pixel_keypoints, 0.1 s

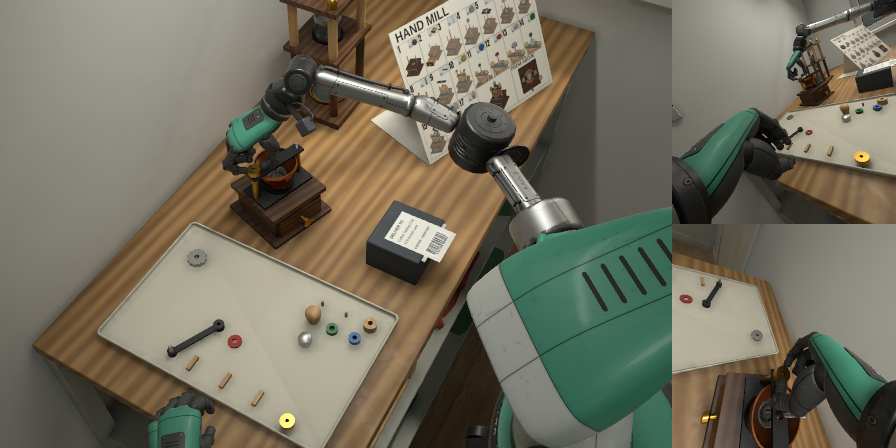R -157 -99 1364, 0 63 78, -95 23 -19, 12, tips 17 27 106, 18 63 108, 7 44 74, -10 40 66, -21 39 60. L -194 298 1091, 14 10 99, 21 97 -13, 16, tips 15 -32 124, 21 -62 125, 4 -62 125, -13 -63 122, -28 -65 109. Base. Camera 2004, -1 -63 -78

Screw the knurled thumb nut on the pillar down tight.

R412355504423422503412425504t503525488i505478484m500500498r500500497l500500497 L344814500374812500369771501t500500500i500500500m500499500r500499500l500501500 B500500500
